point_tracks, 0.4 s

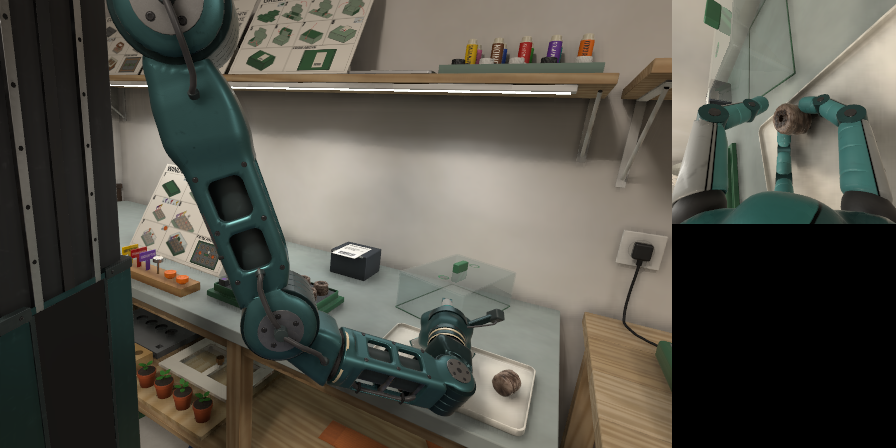R 216 224 778, 20 27 94, -18 95 -23, 41, tips 0 -30 152, 25 14 151, -25 14 152. Base. Camera 421, 7 -97 -24
0: (444.9, 332.9, 0.665)
1: (442.6, 317.6, 0.785)
2: (439.0, 348.4, 0.771)
3: (0.000, -0.030, 0.152)
4: (0.025, 0.014, 0.151)
5: (-0.025, 0.014, 0.152)
base: (0.000, 0.000, 0.000)

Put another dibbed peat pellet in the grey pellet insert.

0: (445.8, 320.2, 0.674)
1: (442.2, 315.3, 0.794)
2: (438.5, 349.1, 0.767)
3: (0.000, -0.033, 0.152)
4: (0.028, 0.017, 0.152)
5: (-0.028, 0.016, 0.152)
